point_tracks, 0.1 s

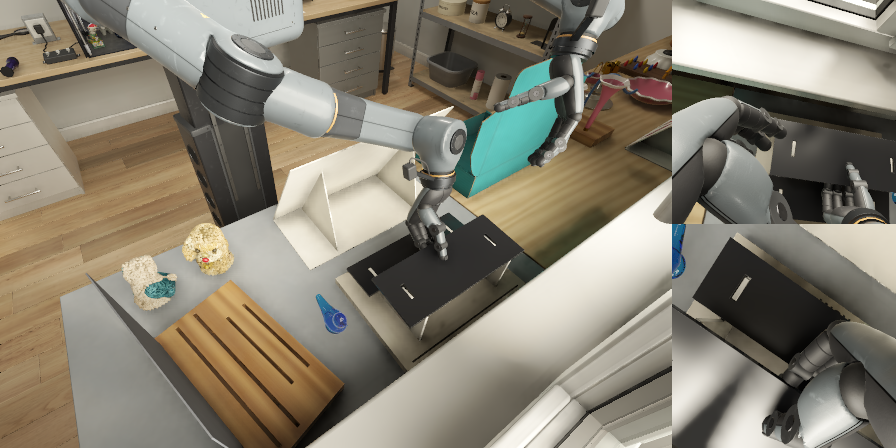R 197 58 684, 34 94 -9, -37 22 90, 6, tips 17 31 124, 24 55 125, 6 52 123, -13 51 121. L 326 -159 611, -75 58 32, -64 -75 -13, 96, tips 17 13 122, 29 -106 123, 6 -107 125, -18 -107 121. Base. Camera 665, 0 -68 -73
0: (413.5, 195.7, 0.695)
1: (439.5, 251.5, 0.673)
2: (431.3, 253.3, 0.696)
3: (0.017, 0.031, 0.124)
4: (0.024, 0.055, 0.125)
5: (0.006, 0.052, 0.123)
6: (-0.013, 0.051, 0.121)
10: (587.7, 83.5, 0.572)
11: (501.4, 105.8, 0.603)
12: (539.3, 157.8, 0.618)
13: (0.017, 0.013, 0.122)
14: (0.029, -0.106, 0.123)
15: (0.006, -0.107, 0.125)
16: (-0.018, -0.107, 0.121)
base: (0.000, 0.000, 0.000)

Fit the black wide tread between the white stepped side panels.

0: (412.5, 196.9, 0.700)
1: (436.7, 252.8, 0.682)
2: (430.3, 254.1, 0.700)
3: (0.019, 0.049, 0.119)
4: (0.023, 0.047, 0.123)
5: (0.006, 0.051, 0.123)
6: (-0.013, 0.050, 0.120)
10: (587.8, 83.7, 0.572)
11: (501.6, 106.0, 0.603)
12: (539.4, 157.9, 0.619)
14: (0.029, -0.107, 0.124)
